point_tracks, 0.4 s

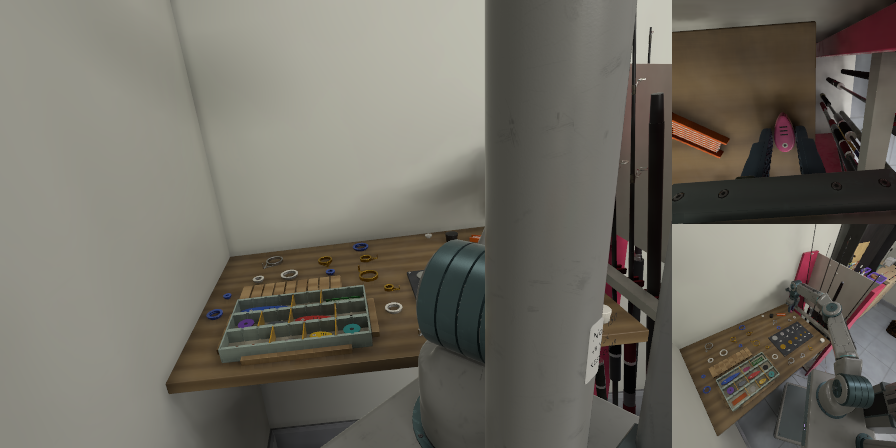R 483 21 1101, 12 93 35, 99 -12 -1, 25. Base. Camera 485, -12 -93 -35
0: (525.5, 186.3, 1.059)
1: (515.1, 232.4, 1.101)
2: (532.5, 230.2, 1.100)
base: (0.000, 0.000, 0.000)

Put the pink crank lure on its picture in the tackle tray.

0: (525.5, 185.2, 1.058)
1: (516.2, 231.2, 1.100)
2: (531.6, 229.3, 1.100)
